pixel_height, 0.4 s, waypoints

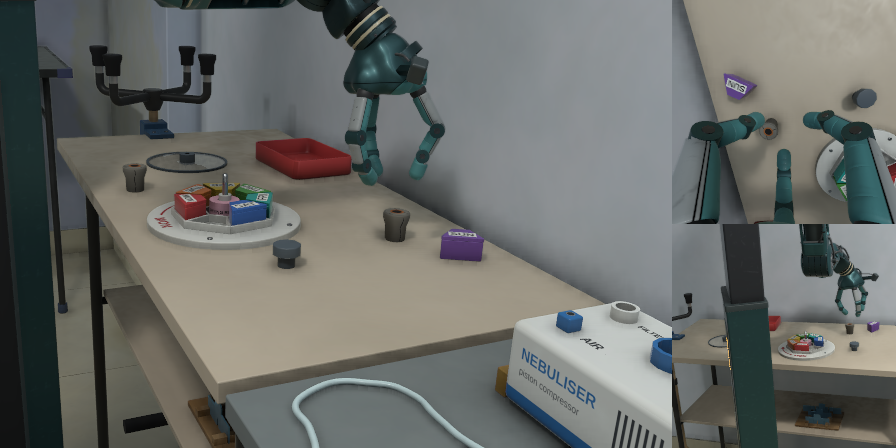R 75 233 937, 9 99 -10, -98 11 17, 53, tips 0 -35 152, 30 17 153, -31 18 153. Base. Camera 338, 2 31 95, 100 -5 0

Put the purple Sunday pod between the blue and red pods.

R470186090505488474501t500500500i499500500m500500500
